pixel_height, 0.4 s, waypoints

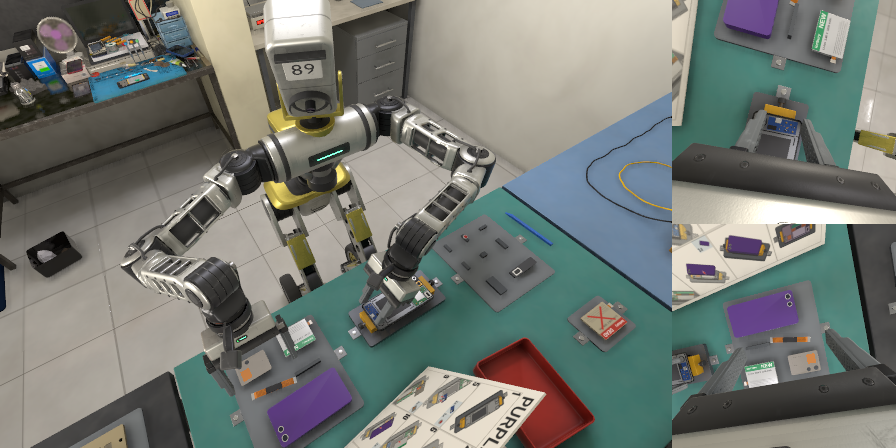R -178 630 199, 18 94 -30, -86 0 -50, 110. L 31 708 347, -40 89 -24, -53 -1 85, 49. Base. Camera 763, -5 76 64, 100 7 0

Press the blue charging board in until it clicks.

L370309051500500497476 B500500500
